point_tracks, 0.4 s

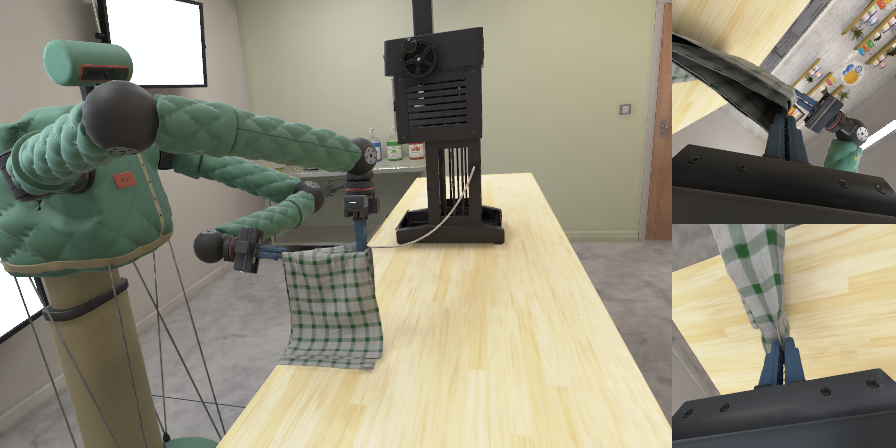R 60 52 1056, 4 99 11, 32 -11 94, 4. L -130 74 1118, 95 7 -29, 14 -97 20, 3. Camera 1499, -10 -96 -26
0: (358.5, 194.0, 1.043)
1: (359.1, 245.9, 1.044)
2: (361.9, 244.2, 1.067)
10: (239.7, 248.4, 1.153)
11: (283.4, 248.1, 1.120)
12: (281.9, 257.1, 1.115)

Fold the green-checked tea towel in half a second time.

0: (368.9, 216.4, 1.135)
1: (368.6, 264.2, 1.125)
2: (370.9, 263.3, 1.148)
10: (254.9, 265.3, 1.229)
11: (296.4, 266.3, 1.198)
12: (294.9, 273.5, 1.191)
